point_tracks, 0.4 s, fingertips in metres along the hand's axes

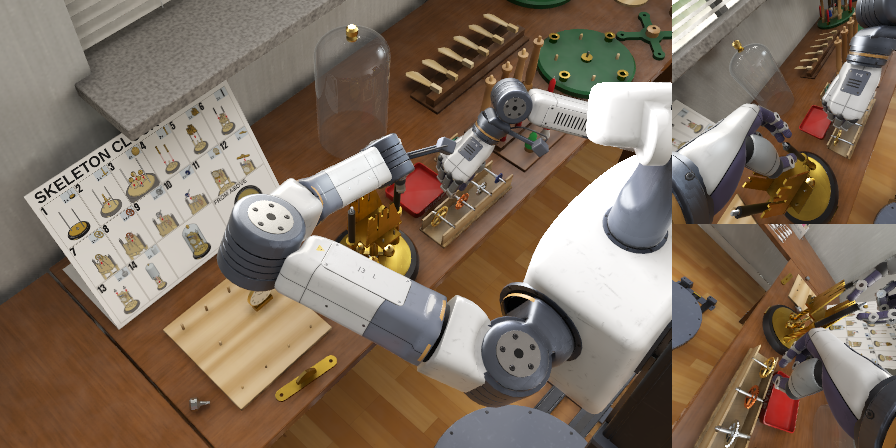R 250 -70 1527, -8 49 87, -74 55 -38, 5, tips 15 32 124, 16 60 124, 6 43 73, -10 41 65, -21 39 59. L 118 -85 1397, 21 53 82, 17 81 -57, 25, tips 15 -27 124, 24 -67 125, 7 -67 125, -10 -41 64, -21 -39 58. Base. Camera 1322, -2 -59 -81
0: (469.7, 155.8, 1.424)
1: (460.1, 185.9, 1.532)
2: (451.9, 192.2, 1.523)
3 thumb: (0.015, 0.032, 0.124)
4 index: (0.016, 0.060, 0.124)
5 middle: (0.006, 0.043, 0.073)
6 ring: (-0.010, 0.041, 0.065)
7 little: (-0.021, 0.039, 0.059)
10: (387.9, 138.5, 1.298)
11: (399.9, 187.6, 1.384)
12: (394.7, 169.1, 1.410)
13 thumb: (0.015, -0.027, 0.124)
14 index: (0.024, -0.067, 0.125)
15 middle: (0.007, -0.067, 0.125)
16 ring: (-0.010, -0.041, 0.064)
17 little: (-0.021, -0.039, 0.058)
base: (0.000, 0.000, 0.000)

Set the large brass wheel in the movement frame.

0: (465.2, 179.7, 1.436)
1: (453.7, 204.8, 1.547)
2: (444.7, 212.7, 1.536)
3 thumb: (0.015, 0.030, 0.125)
4 index: (0.015, 0.064, 0.126)
5 middle: (0.006, 0.043, 0.074)
6 ring: (-0.010, 0.041, 0.066)
10: (375.1, 133.3, 1.262)
11: (387.3, 184.8, 1.347)
12: (384.0, 165.6, 1.373)
15 middle: (0.007, -0.068, 0.125)
16 ring: (-0.010, -0.041, 0.066)
17 little: (-0.021, -0.039, 0.060)
